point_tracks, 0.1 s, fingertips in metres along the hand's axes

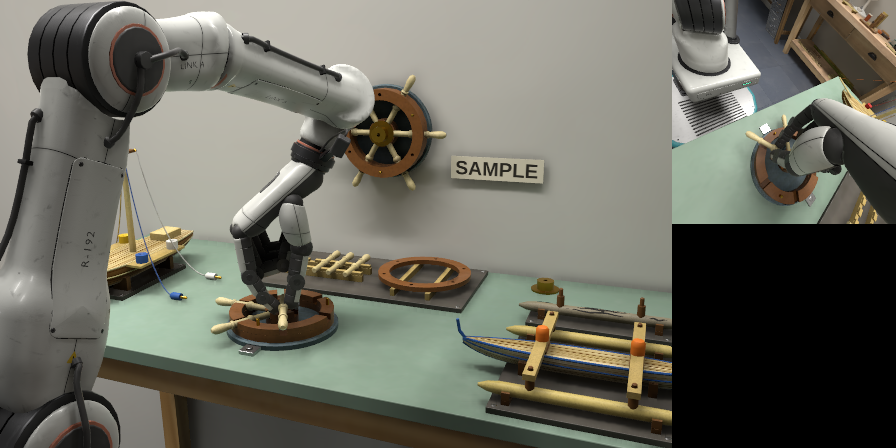R -73 104 1022, 21 96 18, -98 21 -2, 0, tips 32 60 176, 31 86 178, 8 51 103, -13 47 96, -28 48 88. Base. Camera 436, -3 -96 -27
0: (266.3, 215.2, 1.000)
1: (291.7, 293.2, 1.022)
2: (278.2, 296.2, 1.022)
3 thumb: (0.032, 0.060, 0.176)
4 index: (0.031, 0.086, 0.178)
5 middle: (0.008, 0.051, 0.103)
6 ring: (-0.013, 0.047, 0.096)
7 little: (-0.028, 0.048, 0.088)
base: (0.000, 0.000, 0.000)

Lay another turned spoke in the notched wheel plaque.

0: (266.0, 217.3, 1.000)
1: (291.6, 295.3, 1.022)
2: (278.2, 298.4, 1.021)
3 thumb: (0.033, 0.070, 0.173)
4 index: (0.031, 0.077, 0.175)
6 ring: (-0.014, 0.046, 0.096)
7 little: (-0.027, 0.048, 0.088)
